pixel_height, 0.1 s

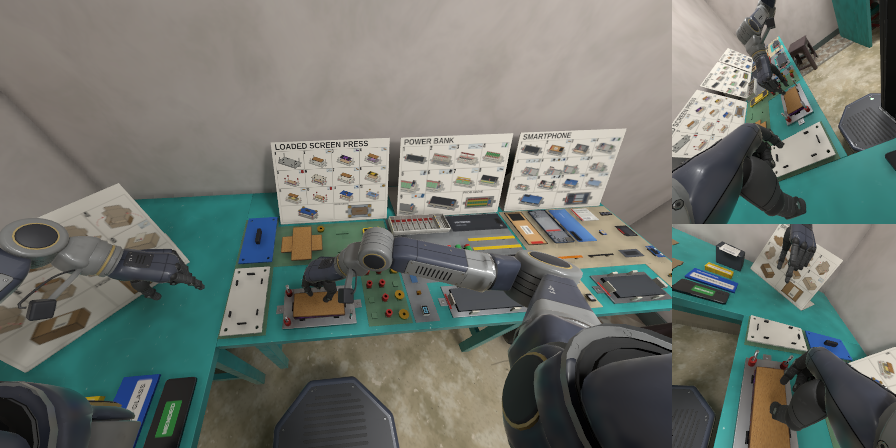R -46 570 244, -8 98 -17, -94 -1 35, 16, tips 15 25 125, 15 69 126, 6 43 74, -10 40 66, -22 39 59. L -366 496 223, 1 100 0, -97 1 -26, 54, tips 15 0 124, 15 -94 125, 6 -44 74, -10 -40 66, -21 -40 59. Base. Camera 667, 0 76 65, 100 0 0

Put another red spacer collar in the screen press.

R335287096500500499499t500500500i500500500m500500500r500500499l500500500 L177290170500500500501i500500500m500500499r500500499l500500500 B500500500
